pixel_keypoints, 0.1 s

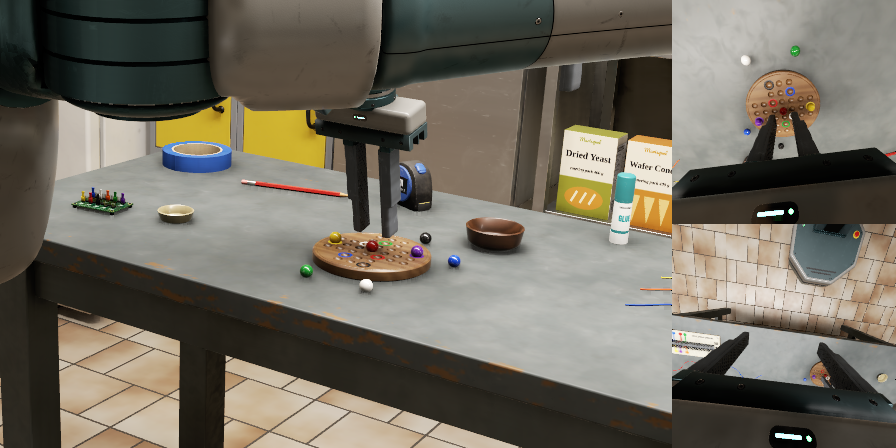R 143 -141 999, -5 95 30, -86 -20 48, 128. L 49 -2 1401, 6 88 47, -86 -20 48, 29. Camera 467, 5 -95 -30

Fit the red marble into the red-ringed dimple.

R671100500737280500585248500 L534369501521494501555505501
